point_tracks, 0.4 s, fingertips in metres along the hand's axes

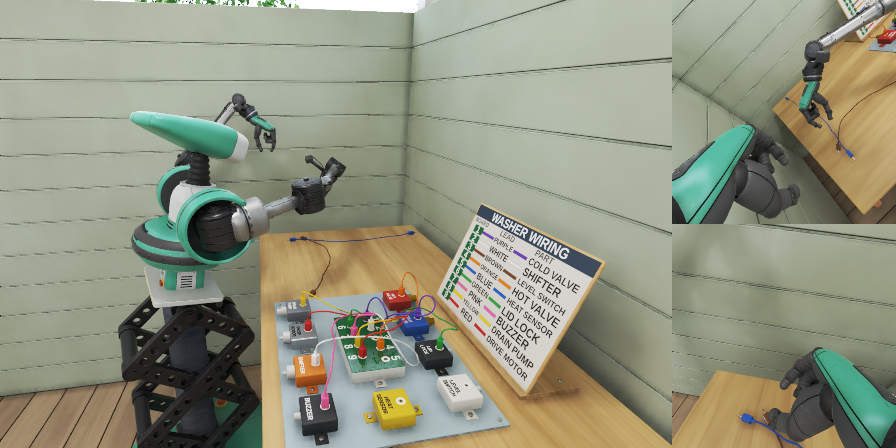R -115 -93 1601, -50 83 26, -3 -32 95, 15, tips 15 26 124, 15 69 125, 6 43 75, -10 40 66, -22 39 60. L -292 -317 1627, 0 95 31, -100 -1 2, 16, tips 15 -25 124, 16 -68 125, 7 -43 74, -10 -40 65, -21 -39 60. Base. Camera 594, 0 -95 -32
0: (321.5, 175.6, 1.569)
1: (307.2, 201.7, 1.584)
2: (307.5, 199.5, 1.618)
3 thumb: (0.015, 0.026, 0.124)
4 index: (0.015, 0.069, 0.125)
5 middle: (0.006, 0.043, 0.075)
6 ring: (-0.010, 0.040, 0.066)
7 little: (-0.022, 0.039, 0.060)
10: (263.9, 118.3, 1.590)
11: (261.3, 147.8, 1.628)
12: (269.8, 147.8, 1.627)
13 thumb: (0.015, -0.025, 0.124)
14 index: (0.016, -0.068, 0.125)
15 middle: (0.007, -0.043, 0.074)
16 ring: (-0.010, -0.040, 0.065)
17 little: (-0.021, -0.039, 0.060)
base: (0.000, 0.000, 0.000)

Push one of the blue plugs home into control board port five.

0: (320.7, 175.4, 1.571)
1: (306.5, 201.5, 1.585)
2: (306.9, 199.3, 1.619)
6 ring: (-0.010, 0.041, 0.066)
7 little: (-0.021, 0.038, 0.060)
10: (263.1, 118.3, 1.592)
11: (260.6, 147.8, 1.629)
12: (269.0, 147.8, 1.628)
13 thumb: (0.016, -0.026, 0.124)
14 index: (0.015, -0.069, 0.125)
15 middle: (0.006, -0.043, 0.074)
base: (0.000, 0.000, 0.004)
